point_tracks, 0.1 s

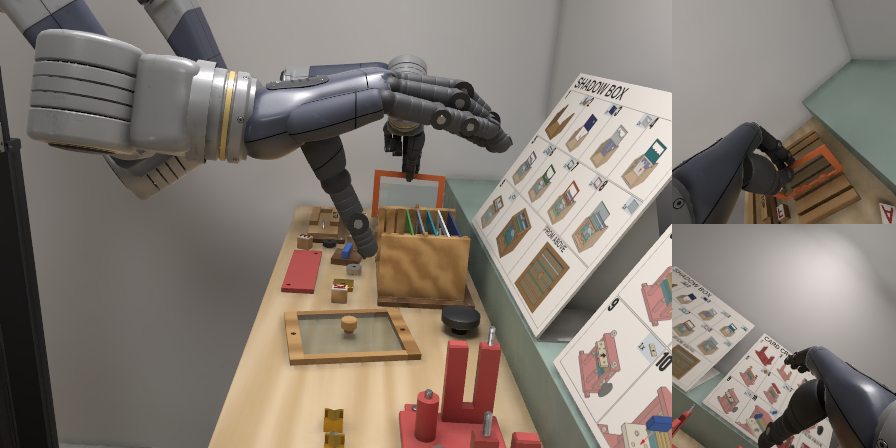R 64 -26 444, 68 67 31, 72 -68 -14, 96, tips 15 -12 123, 21 106 124, 4 106 125, -13 107 122, -28 104 102. L 145 -100 1172, 0 88 47, -14 47 -87, 0, tips 15 -39 124, 24 -52 126, 6 -53 125, -10 -41 58, -21 -40 53. Base. Camera 406, 3 -95 -31
0: (309.0, 67.1, 0.407)
1: (364.2, 241.1, 0.452)
2: (481.1, 133.7, 0.436)
3: (0.015, -0.012, 0.123)
4: (0.021, 0.106, 0.124)
5: (0.004, 0.106, 0.125)
6: (-0.013, 0.107, 0.122)
7: (-0.028, 0.104, 0.102)
10: (413.2, 112.1, 1.116)
11: (409.0, 173.7, 1.164)
12: (409.3, 169.7, 1.181)
13: (0.015, -0.039, 0.124)
14: (0.024, -0.052, 0.126)
15: (0.006, -0.053, 0.125)
16: (-0.010, -0.041, 0.058)
17: (-0.021, -0.040, 0.053)
base: (0.000, 0.000, 0.000)

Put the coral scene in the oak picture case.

0: (308.9, 67.3, 0.406)
1: (364.0, 241.4, 0.451)
2: (481.0, 133.9, 0.436)
10: (415.1, 86.6, 1.102)
11: (410.7, 150.0, 1.150)
12: (411.0, 146.3, 1.167)
13: (0.017, -0.052, 0.119)
14: (0.022, -0.044, 0.123)
15: (0.005, -0.047, 0.122)
16: (-0.010, -0.041, 0.057)
17: (-0.021, -0.040, 0.052)
